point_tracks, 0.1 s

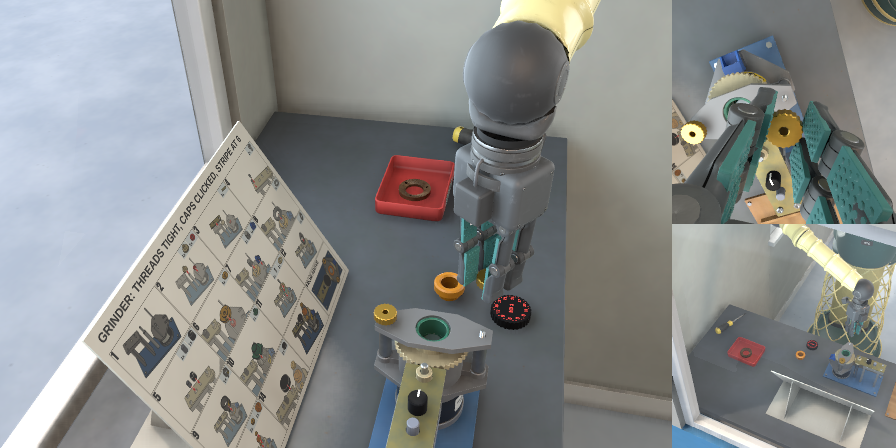R 165 50 742, 5 78 63, 61 47 -63, 23. Base. Camera 760, -5 -78 -63
0: (501.1, 177.4, 0.667)
1: (474.6, 259.2, 0.756)
2: (505.1, 280.0, 0.728)
base: (0.000, 0.000, 0.000)

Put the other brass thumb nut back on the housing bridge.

0: (500.3, 179.6, 0.666)
1: (481.3, 267.0, 0.747)
2: (496.7, 275.9, 0.736)
